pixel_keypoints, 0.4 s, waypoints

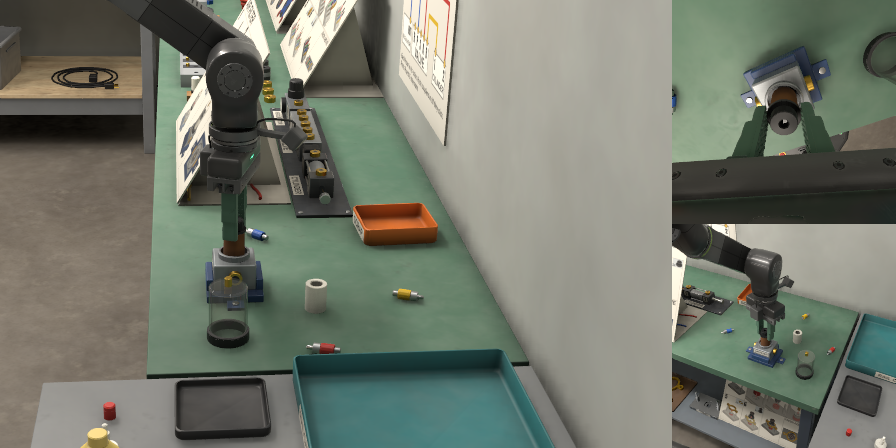R -143 3 1576, -4 91 41, -18 40 -90, 32. Base. Camera 752, 4 -91 -41

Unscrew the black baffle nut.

R398382500404487503392515497 B500500500
